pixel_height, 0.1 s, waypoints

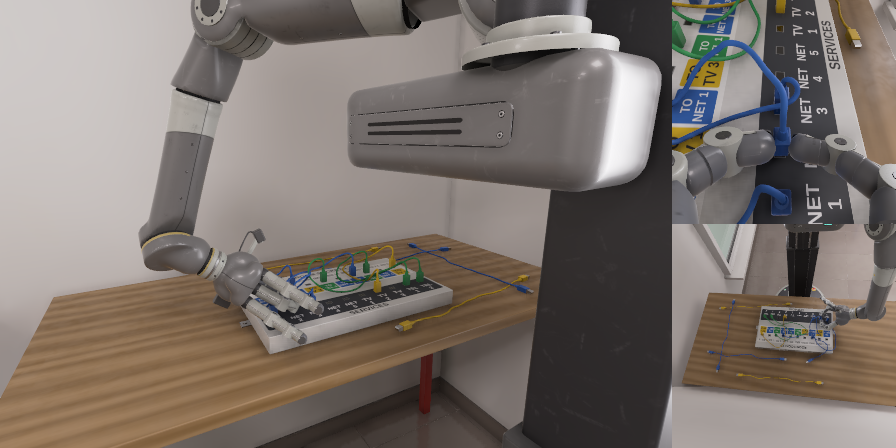R -96 345 739, 76 57 32, 42 -5 -91, 9, tips 0 -19 158, 30 126 156, 0 14 159, -30 126 156. Base. Camera 404, 0 23 97, 100 1 0

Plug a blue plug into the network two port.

R292300061499501500508t500495500i500500500m500505500r500500500 B501500500
